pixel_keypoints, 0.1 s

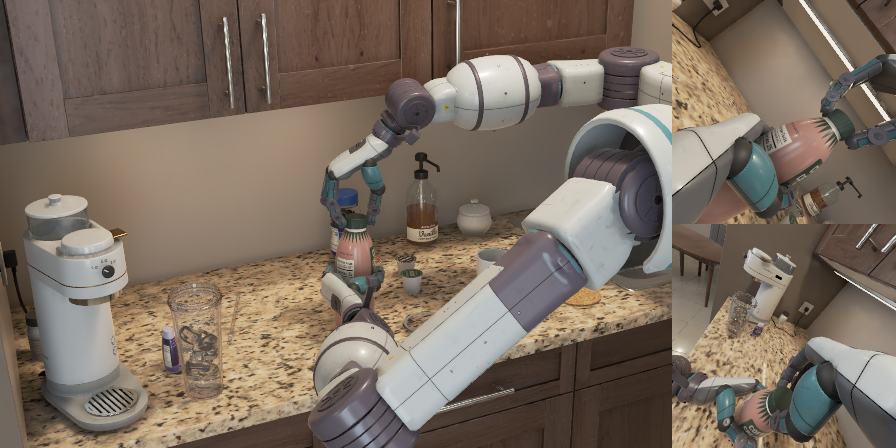R 34 -14 1773, 3 93 37, -100 3 2, 34, tips 22 24 153, 31 80 155, 5 77 154. L 60 95 1838, 49 -34 80, 87 15 -47, 40, tips 22 -31 151, 30 -96 153, 7 -86 152. Camera 867, -4 -93 -36

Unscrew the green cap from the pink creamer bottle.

R514402500526486500507487499t503544486i498469487m501487495 L496602503538572501519565499t504467490i499525496m500505498
